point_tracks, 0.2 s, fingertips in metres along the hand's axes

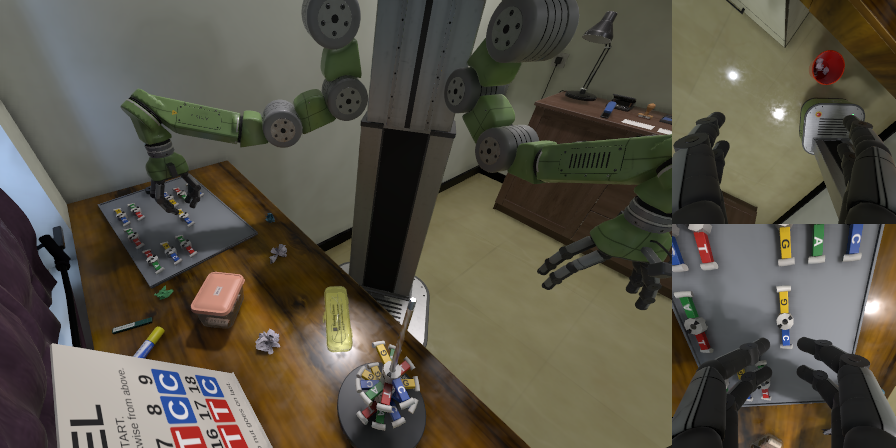R -428 -55 848, 2 81 59, 74 -41 54, 30, tips 19 -23 146, 18 23 146, -18 23 146, -18 -23 146. L 465 112 558, -3 78 63, -96 -19 19, 126, tips 18 74 147, 18 -74 147, -18 -74 147, -18 74 147. Base. Camera 579, 3 -78 -63
0: (165.0, 163.3, 0.777)
1: (171.1, 206.7, 0.835)
2: (189.1, 199.9, 0.861)
3 thumb: (0.019, -0.023, 0.146)
4 index: (0.018, 0.023, 0.146)
5 middle: (-0.018, 0.023, 0.146)
6 ring: (-0.018, -0.023, 0.146)
10: (632.6, 234.9, 0.483)
11: (546.5, 275.5, 0.572)
12: (636.5, 294.2, 0.544)
13 thumb: (0.018, 0.074, 0.147)
14 index: (0.018, -0.074, 0.147)
15 middle: (-0.018, -0.074, 0.147)
16 ring: (-0.018, 0.074, 0.147)
base: (0.000, 0.000, 0.000)

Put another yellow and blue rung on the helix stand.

0: (162.9, 164.1, 0.805)
1: (168.6, 205.9, 0.863)
2: (186.0, 199.3, 0.890)
3 thumb: (0.019, -0.023, 0.147)
5 middle: (-0.018, 0.023, 0.147)
10: (632.6, 235.0, 0.483)
11: (546.5, 275.6, 0.572)
12: (636.6, 294.2, 0.544)
